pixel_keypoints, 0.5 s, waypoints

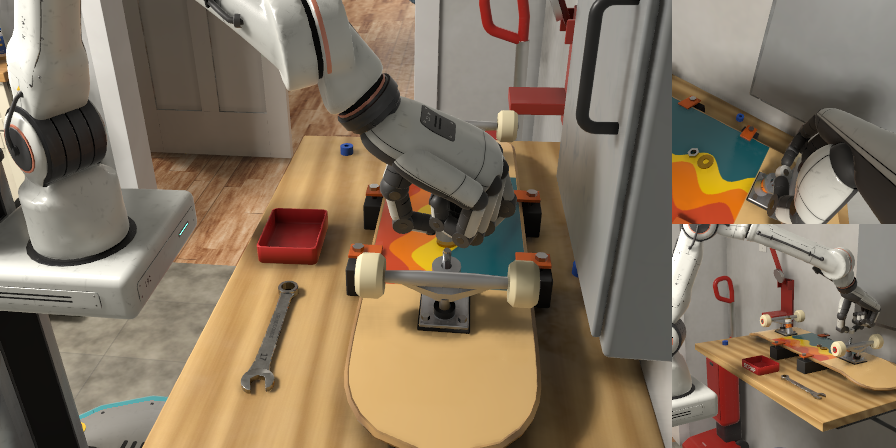R 129 14 815, 7 75 65, 98 5 -17, 7, tips 25 45 154, 26 84 157, 9 62 96, -14 58 85, -30 57 77. Base. Camera 573, -4 -87 -50

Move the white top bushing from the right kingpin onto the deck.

R616359621604489591620491593t501504499i501495498m500501494r500502494l500502496
